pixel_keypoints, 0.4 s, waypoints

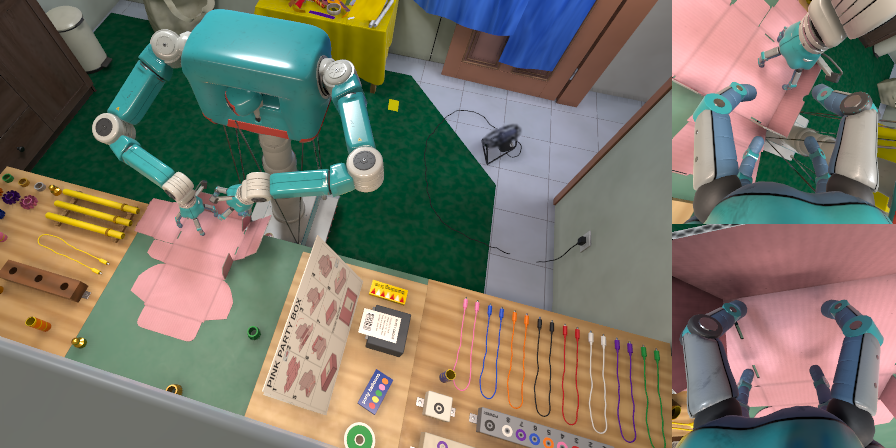R -485 -16 1384, -1 46 89, 35 83 -43, 100, tips 0 -57 123, 57 0 123, 0 56 123, -66 0 123. L -334 -61 1218, -59 18 78, -70 -59 -40, 79, tips 0 47 123, 46 0 123, 0 -45 123, -46 0 124. Base. Camera 1253, 1 -47 -88

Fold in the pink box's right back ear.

R341451445353458449357499451t500504501i495500500m500497500r510500500 L399465506382450527400500504t500509500i510500500m500489499r489500500 B500500500
